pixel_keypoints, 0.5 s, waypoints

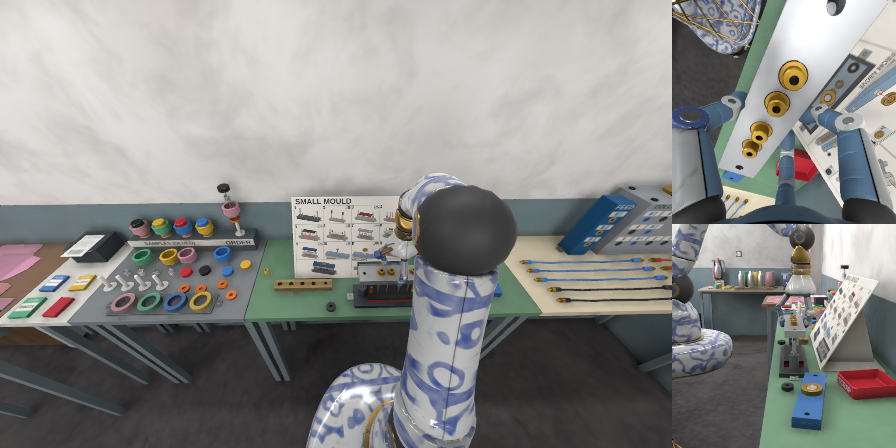R 191 143 716, 0 77 64, -2 -64 77, 49, tips 0 -52 146, 18 15 143, -17 16 143. Base. Camera 702, 0 -76 -65

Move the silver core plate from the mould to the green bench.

R566515473561567483557548468t500543487i494473490m508472488 B500500500
